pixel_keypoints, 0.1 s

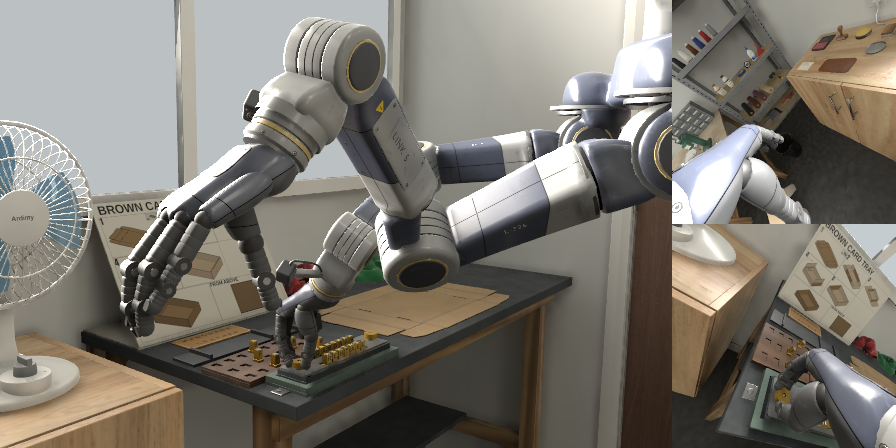R -63 219 1070, -1 99 13, -65 -11 76, 14, tips 10 32 123, 23 57 124, 7 65 125, -10 42 56, -22 42 51. L -107 69 555, -1 99 13, 85 -6 52, 96, tips 15 12 123, 21 -106 124, 4 -106 125, -13 -107 122, -28 -104 102. Base. Camera 406, 1 -99 -13

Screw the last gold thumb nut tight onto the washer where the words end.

R461591501465702506458698497t512529488i498489496m499484493r500500500l500500500 L369406501 B500500500
